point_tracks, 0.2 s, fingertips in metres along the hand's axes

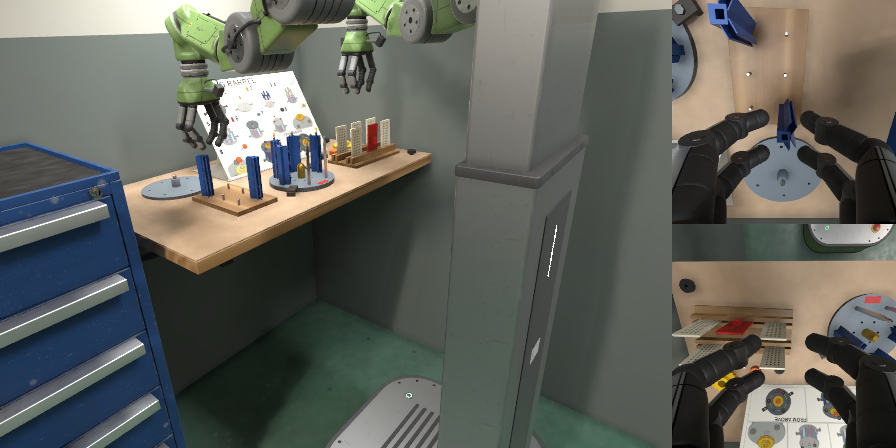R 62 -390 1256, 4 92 40, -62 33 -71, 38, tips 18 -27 147, 18 27 146, -18 27 147, -18 -27 146. L -315 -199 1056, 4 92 39, -65 32 -69, 26, tips 18 21 146, 18 -21 147, -18 -21 147, -18 21 147. Base. Camera 1179, -4 -92 -40
0: (355.9, 41.6, 1.208)
1: (362.4, 85.7, 1.277)
2: (350.6, 88.0, 1.235)
3 thumb: (0.018, -0.027, 0.147)
4 index: (0.018, 0.027, 0.146)
5 middle: (-0.018, 0.027, 0.147)
6 ring: (-0.018, -0.027, 0.146)
10: (196.1, 88.8, 1.008)
11: (195.9, 142.4, 1.040)
12: (212.3, 138.7, 1.072)
13 thumb: (0.018, 0.021, 0.146)
14 index: (0.018, -0.021, 0.147)
15 middle: (-0.018, -0.021, 0.147)
16 ring: (-0.018, 0.021, 0.147)
base: (0.000, 0.000, 0.000)

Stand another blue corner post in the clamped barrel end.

0: (356.1, 41.6, 1.208)
1: (362.5, 85.8, 1.277)
2: (350.8, 88.0, 1.235)
6 ring: (-0.018, -0.027, 0.147)
10: (197.6, 98.2, 1.015)
11: (197.4, 151.1, 1.047)
12: (213.8, 147.1, 1.079)
